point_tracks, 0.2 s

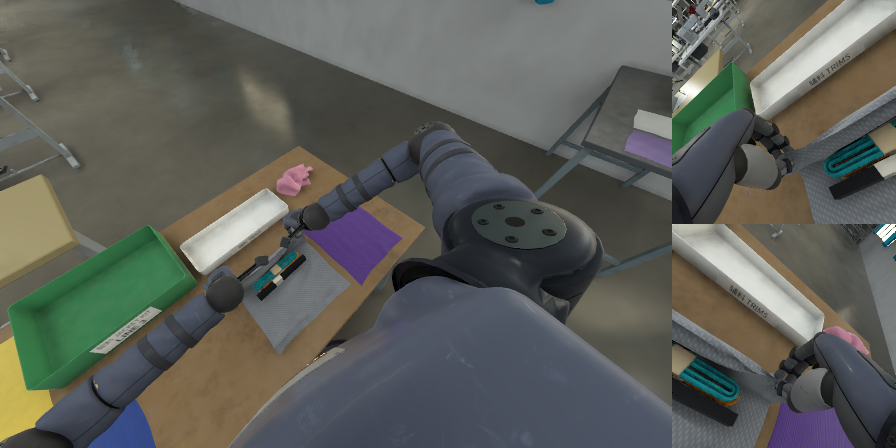R -137 40 777, -1 56 83, -74 -56 37, 0, tips 15 47 121, 20 59 125, 4 56 124, -13 54 122, -27 56 109. L -299 188 677, 0 56 83, 74 55 -37, 0, tips 16 -45 122, 21 -59 125, 4 -57 124, -13 -53 122, -27 -55 109. Base. Head -40 56. Camera 750, 0 -56 -83
0: (289.7, 214.1, 0.677)
1: (297.3, 236.2, 0.773)
2: (293.4, 232.9, 0.780)
3: (0.015, 0.047, 0.121)
4: (0.020, 0.059, 0.125)
5: (0.004, 0.056, 0.124)
6: (-0.013, 0.054, 0.122)
7: (-0.027, 0.056, 0.109)
10: (218.9, 270.2, 0.578)
11: (238.0, 287.5, 0.674)
12: (234.1, 283.2, 0.681)
13: (0.016, -0.045, 0.122)
14: (0.021, -0.059, 0.125)
15: (0.004, -0.057, 0.124)
16: (-0.013, -0.053, 0.122)
17: (-0.027, -0.055, 0.109)
base: (0.000, 0.000, 0.000)
head: (-0.695, 0.976)

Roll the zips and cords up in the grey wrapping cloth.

0: (294.2, 218.6, 0.674)
1: (301.6, 240.4, 0.769)
2: (297.6, 237.1, 0.777)
3: (0.017, 0.056, 0.117)
4: (0.020, 0.049, 0.121)
5: (0.004, 0.055, 0.123)
7: (-0.027, 0.057, 0.109)
10: (223.8, 275.7, 0.575)
11: (242.1, 292.7, 0.670)
12: (238.2, 288.3, 0.677)
13: (0.017, -0.057, 0.117)
14: (0.020, -0.048, 0.121)
15: (0.005, -0.053, 0.122)
